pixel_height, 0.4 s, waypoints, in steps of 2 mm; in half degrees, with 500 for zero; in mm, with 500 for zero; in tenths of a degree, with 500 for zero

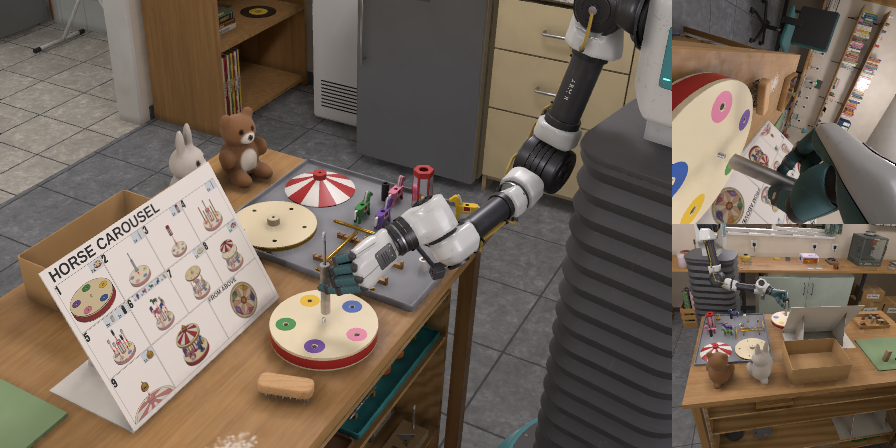R -19 938 1281, -88 43 20, -22 0 -97, 5, tips 16 33 124, 16 59 125, 6 45 63, -10 43 56, -22 42 51. Base. Camera 1860, 0 54 84, 100 0 0

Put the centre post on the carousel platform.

R324285457502499500495t502520493i503480492m500500500r500500500l501499501 B501500500
